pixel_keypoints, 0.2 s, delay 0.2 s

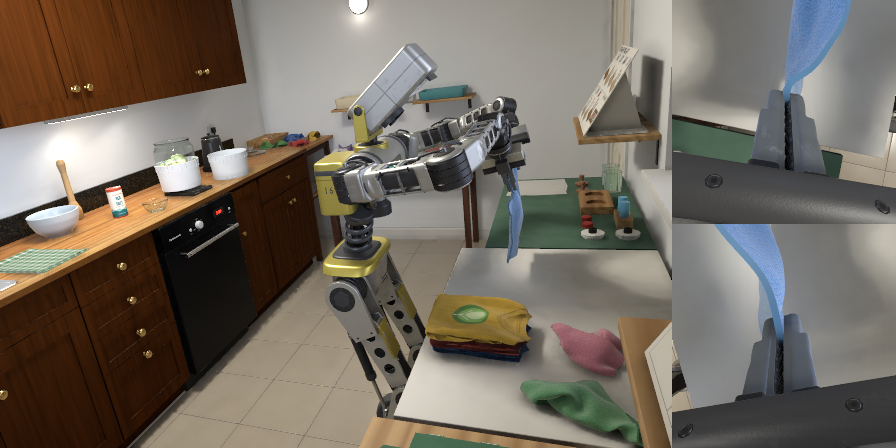R 495 -107 1425, 44 72 53, 87 -20 -46, 3. L 567 -183 1597, 8 96 -27, -87 20 44, 3. Base. Camera 1501, -14 -94 -31

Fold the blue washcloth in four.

R662391500670442499675442501 L671361500674412499679412501
